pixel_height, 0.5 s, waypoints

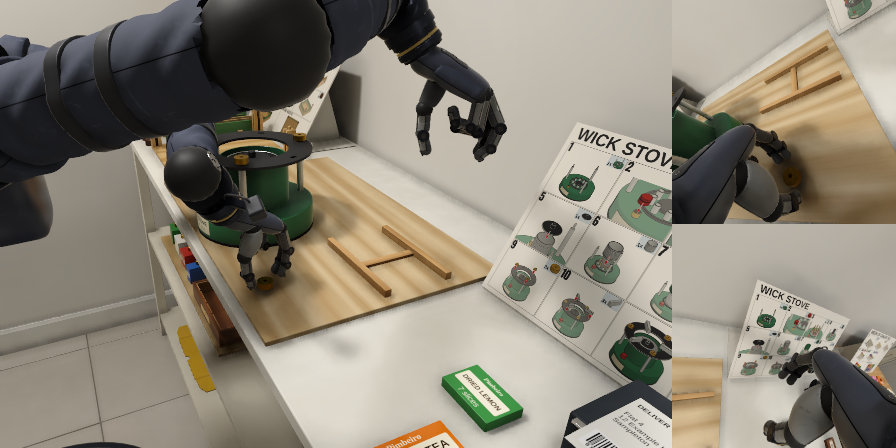R 162 218 695, 0 100 1, 99 0 -13, 56, tips 15 11 124, 24 82 125, 6 82 126, -10 40 66, -21 39 60. L -106 444 731, 0 100 0, -65 0 -76, 41, tips 15 -19 124, 23 -75 125, 7 -75 125, -10 -40 66, -21 -39 59. Base. Camera 479, 1 43 90, 100 -2 0

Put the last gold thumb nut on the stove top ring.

R452146261t500500500i500500500m500500500l500500500 L265279025500500500484t500492500i500510500m500508500r500500500l500500500 B500500500
